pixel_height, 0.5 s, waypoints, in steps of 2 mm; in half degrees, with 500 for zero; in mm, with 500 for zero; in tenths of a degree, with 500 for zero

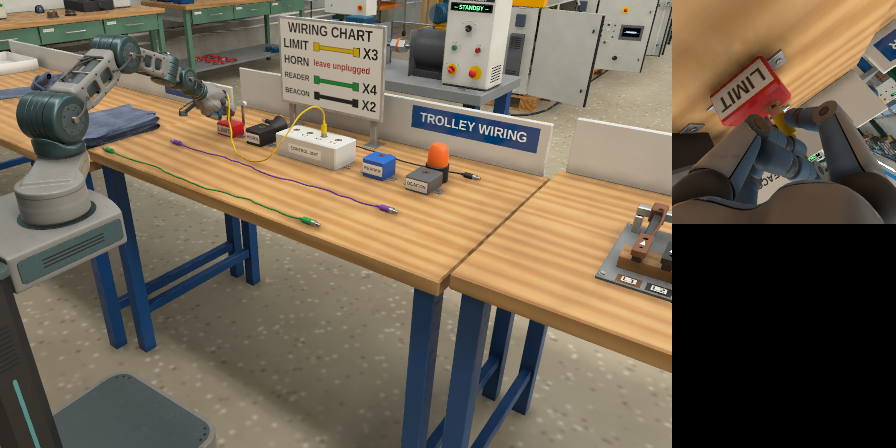R -382 539 1887, 36 61 71, 23 -79 56, 0, tips 0 21 129, 13 0 156, 0 -19 96, -16 0 157. Base. Camera 1468, 0 46 89, 100 0 0

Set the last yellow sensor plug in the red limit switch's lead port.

R226113461499500500500t500507492i509500499m500495503r490500499
